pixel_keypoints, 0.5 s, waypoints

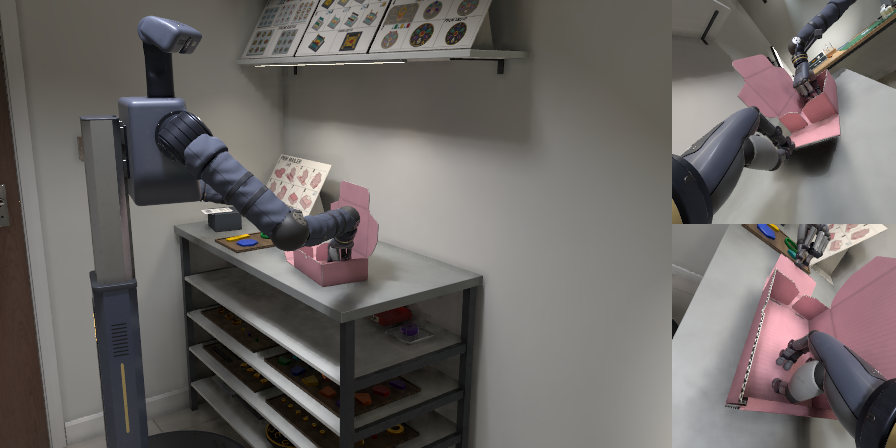R -1 152 1896, 1 97 23, -19 -22 96, 20, tips 15 30 124, 24 65 125, 7 64 125, -10 40 66, -21 39 59. L -138 47 2153, 41 89 -18, -60 41 68, 0, tips 14 -43 123, 23 -48 125, 6 -51 125, -10 -40 63, -21 -40 57. Base. Camera 1457, 0 -97 -23

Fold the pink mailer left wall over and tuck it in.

R498522501500580504497576499t499504499i500500501m500500500r500500500l500500500 L447471504457519505462515501t500510501i502487502m499490501r500500502l500500502
